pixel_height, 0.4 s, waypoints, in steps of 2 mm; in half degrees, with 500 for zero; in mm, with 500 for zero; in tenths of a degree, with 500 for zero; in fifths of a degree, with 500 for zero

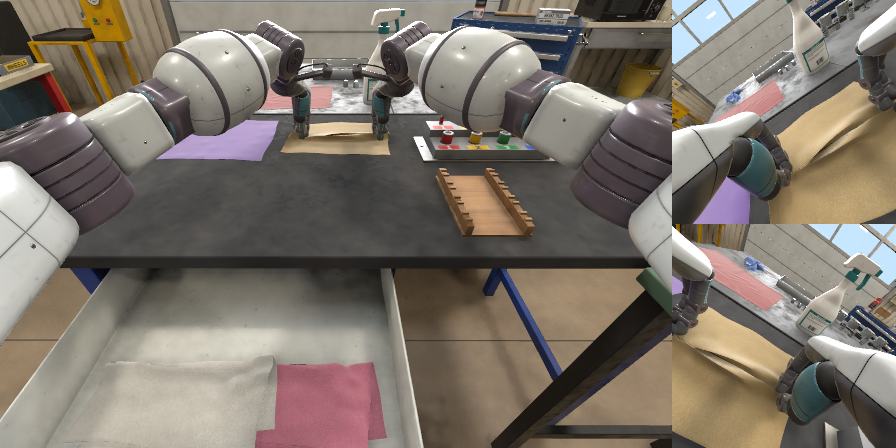R 120 356 810, -1 100 1, 1 -1 100, 1, tips 22 51 150, 31 67 153, 6 78 151. L -92 356 813, 0 100 1, -1 1 -100, 0, tips 21 -53 150, 29 -64 153, 6 -73 153. Base. Head 0 40. Camera 1235, 0 64 77, 100 0 0

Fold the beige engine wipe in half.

R379133437499500500499t503520492i498483493m500498500 L301133437499500500500t504481492i500515494m501506498 B500500500 E499500
